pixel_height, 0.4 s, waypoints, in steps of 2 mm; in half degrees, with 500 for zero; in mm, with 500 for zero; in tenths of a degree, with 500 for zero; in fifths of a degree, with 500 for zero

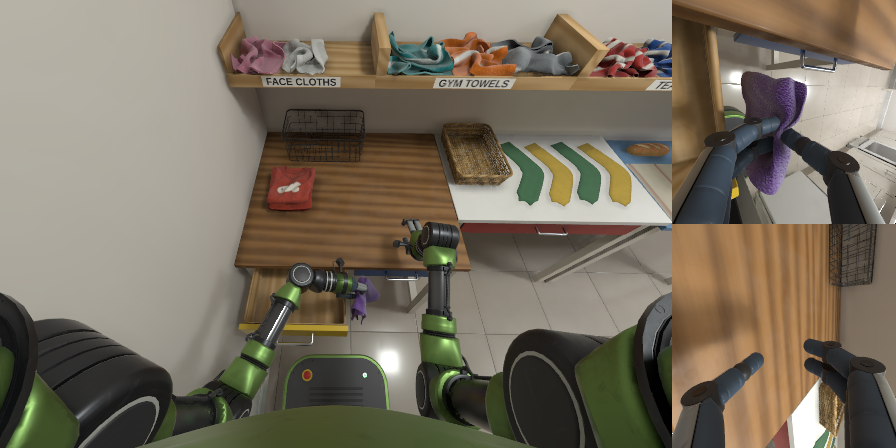R 247 768 458, -9 62 78, 1 -78 62, 43, tips 0 -31 146, 12 30 147, -12 30 147. L 80 843 269, 56 83 5, 83 -56 -6, 1, tips 0 5 143, 12 -13 146, -12 -15 143. Base. Head 0 57. Camera 1639, 0 84 54, 100 0 0

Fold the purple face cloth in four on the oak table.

R406231436500500500501t500500500i500500500m500500500 L359291398500500500499t500477485i500525488m500512496 E500500
